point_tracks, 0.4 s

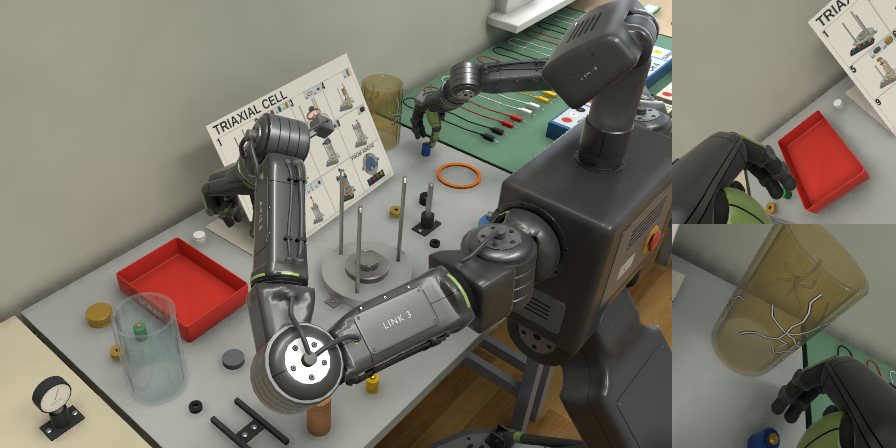R 218 -209 1759, 0 79 62, -47 -54 70, 33, tips 15 23 124, 24 71 125, 6 71 125, -10 40 66, -21 39 60. L -142 -1 1121, -1 79 61, 74 42 -53, 32, tips 15 -23 125, 23 -70 125, 6 -71 125, -10 -41 66, -22 -39 59. Base. Camera 965, 1 -79 -62
0: (429.1, 92.0, 1.685)
1: (431.5, 141.8, 1.741)
2: (419.3, 131.6, 1.778)
3: (0.015, 0.023, 0.124)
4: (0.024, 0.071, 0.125)
5: (0.006, 0.071, 0.125)
6: (-0.010, 0.040, 0.066)
7: (-0.021, 0.039, 0.060)
10: (237.5, 156.2, 1.048)
11: (254.7, 229.4, 1.107)
12: (231.8, 215.3, 1.135)
13: (0.015, -0.023, 0.125)
14: (0.023, -0.070, 0.125)
15: (0.006, -0.071, 0.125)
16: (-0.010, -0.041, 0.066)
17: (-0.022, -0.039, 0.059)
base: (0.000, 0.000, 0.000)

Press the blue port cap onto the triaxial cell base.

0: (428.9, 102.3, 1.703)
1: (431.3, 151.2, 1.758)
2: (419.3, 141.0, 1.795)
3: (0.015, 0.022, 0.124)
7: (-0.022, 0.039, 0.059)
10: (237.5, 156.2, 1.048)
11: (254.8, 229.4, 1.107)
12: (231.7, 215.2, 1.135)
14: (0.023, -0.071, 0.125)
16: (-0.010, -0.040, 0.065)
17: (-0.021, -0.039, 0.058)
